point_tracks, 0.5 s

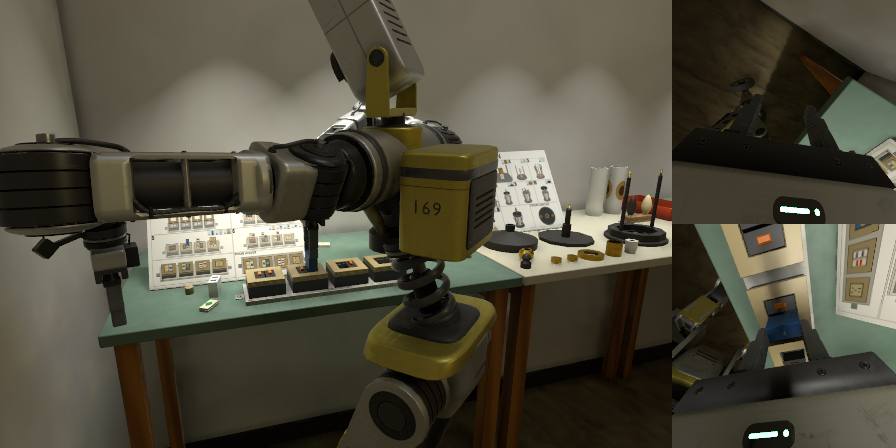R -61 64 1038, 1 97 25, -27 -24 93, 44. L -375 149 735, 2 96 26, -50 -22 84, 59. Base. Camera 429, -2 -97 -26
0: (308.7, 201.0, 1.008)
1: (313.0, 253.5, 1.009)
2: (307.3, 245.6, 1.068)
10: (105.3, 242.9, 0.704)
11: (115.0, 300.9, 0.768)
12: (118.2, 318.8, 0.702)
base: (0.000, 0.000, 0.000)

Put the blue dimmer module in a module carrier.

0: (309.3, 206.3, 1.011)
1: (312.7, 257.9, 1.017)
2: (307.9, 251.1, 1.066)
10: (105.3, 242.9, 0.704)
11: (115.1, 300.9, 0.768)
12: (118.3, 318.7, 0.702)
